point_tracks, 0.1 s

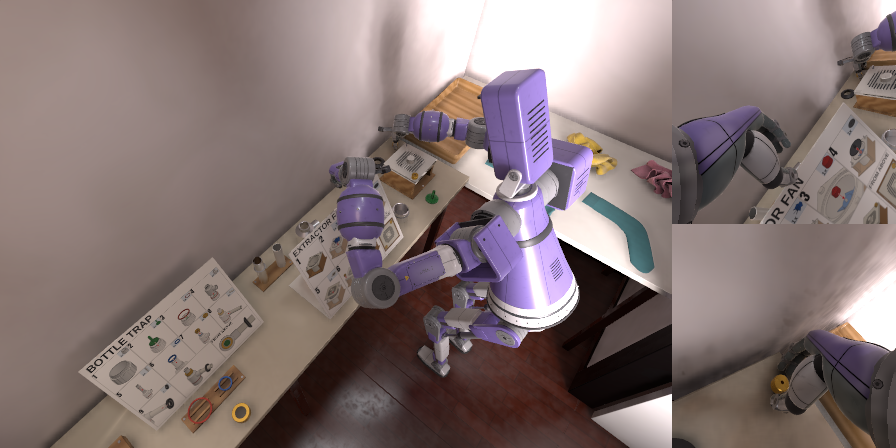R 265 -362 1731, 2 57 82, 18 -81 55, 37, tips 15 21 124, 24 73 125, 7 73 125, -10 40 66. L 30 -105 1182, 2 57 82, 42 75 -52, 33, tips 15 -23 124, 24 -71 126, 7 -71 125, -10 -40 66. Base. Camera 2097, -2 -57 -82
0: (397.7, 120.5, 1.632)
1: (394.0, 146.2, 1.715)
2: (395.3, 137.2, 1.747)
3: (0.015, 0.021, 0.124)
4: (0.024, 0.073, 0.125)
5: (0.007, 0.073, 0.125)
6: (-0.010, 0.040, 0.066)
10: (344.9, 160.9, 1.083)
11: (348.7, 194.6, 1.168)
12: (341.2, 182.4, 1.196)
13: (0.015, -0.023, 0.124)
14: (0.024, -0.071, 0.126)
15: (0.007, -0.071, 0.125)
16: (-0.010, -0.040, 0.066)
base: (0.000, 0.000, 0.000)

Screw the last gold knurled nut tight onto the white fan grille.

0: (397.7, 120.5, 1.632)
1: (394.1, 145.6, 1.717)
2: (395.3, 137.6, 1.745)
3: (0.015, 0.026, 0.124)
4: (0.024, 0.068, 0.125)
5: (0.007, 0.069, 0.125)
10: (344.9, 160.9, 1.083)
11: (348.7, 194.6, 1.168)
12: (341.1, 182.4, 1.196)
14: (0.024, -0.071, 0.125)
16: (-0.010, -0.040, 0.065)
